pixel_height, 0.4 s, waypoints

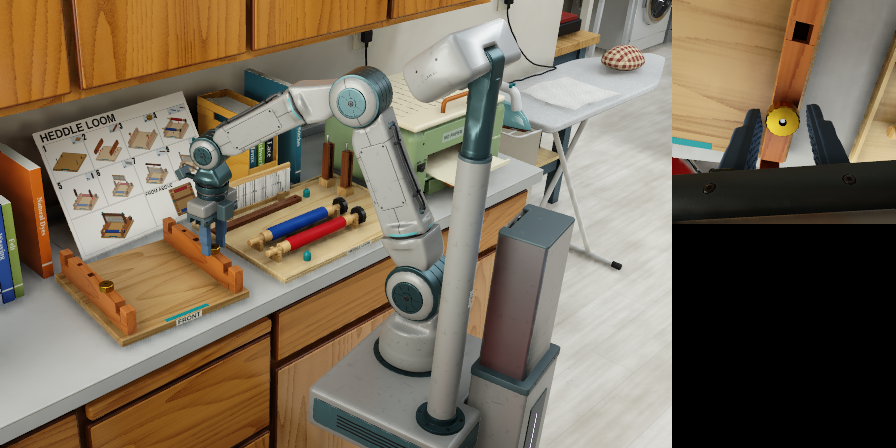R -221 925 1604, 0 100 0, 53 0 84, 37. Base. Camera 1017, 2 47 88, 100 -5 0

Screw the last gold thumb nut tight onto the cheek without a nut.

R212244091500484500488 B500500500
